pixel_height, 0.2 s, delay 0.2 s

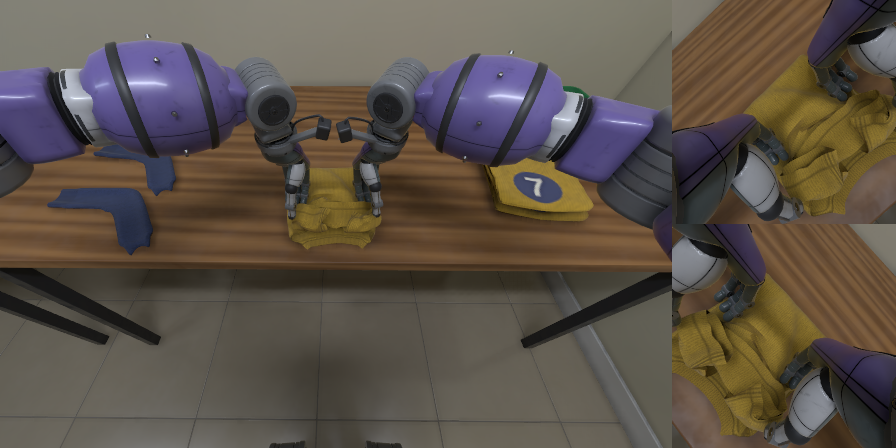R 68 388 358, 13 90 -43, -25 44 86, 54, tips 15 14 125, 21 82 125, 4 83 125, -13 81 122. L -78 385 351, -6 90 -44, -13 -44 -89, 51, tips 15 -15 124, 21 -80 125, 4 -83 125, -12 -81 122. Base. Head 0 52. Camera 435, 0 78 62, 100 0 0

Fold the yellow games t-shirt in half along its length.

R368206049492499497492t500505500i500494501m500496500r500494500 L297206052492501501489t500497500i500504500m500505499r500505500 B500500500 E500500
